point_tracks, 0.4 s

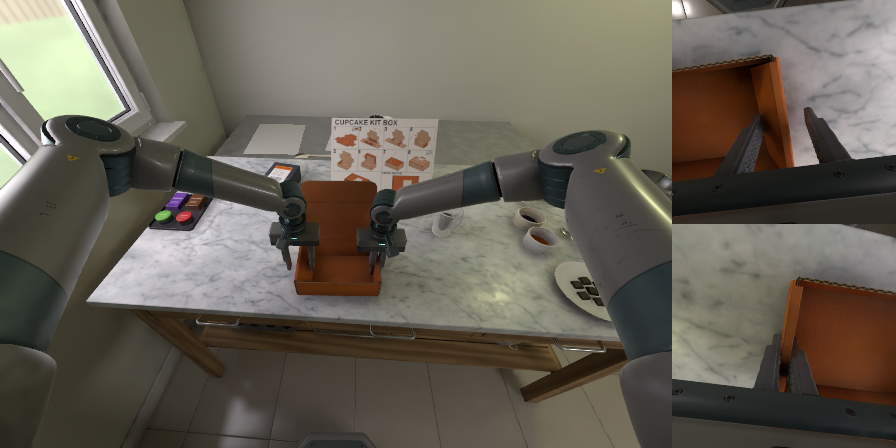R 122 143 791, 0 71 71, -100 -1 1, 10. L -108 126 780, 0 71 71, -100 -1 1, 58. Base. Camera 1577, 0 -71 -71
0: (378.7, 244.1, 0.706)
1: (378.9, 269.1, 0.791)
2: (369.4, 269.0, 0.791)
10: (295.2, 238.2, 0.695)
11: (287.1, 264.1, 0.781)
12: (312.4, 264.4, 0.779)
base: (0.000, 0.000, 0.000)

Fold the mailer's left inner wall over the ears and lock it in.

0: (378.7, 244.0, 0.706)
1: (380.5, 269.1, 0.791)
2: (367.7, 268.9, 0.791)
10: (295.5, 238.1, 0.696)
11: (296.5, 264.1, 0.780)
12: (303.0, 264.2, 0.780)
